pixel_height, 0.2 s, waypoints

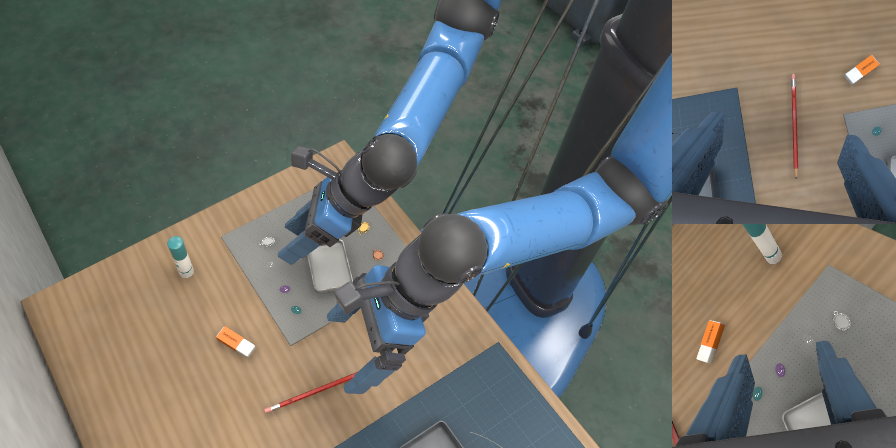R -75 918 562, -64 77 -9, 12 21 97, 52. L 10 841 349, -51 85 -17, -21 7 97, 94. Camera 1019, -1 84 54, 100 1 0

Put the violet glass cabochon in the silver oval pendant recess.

R296250086516479510500 L348348179
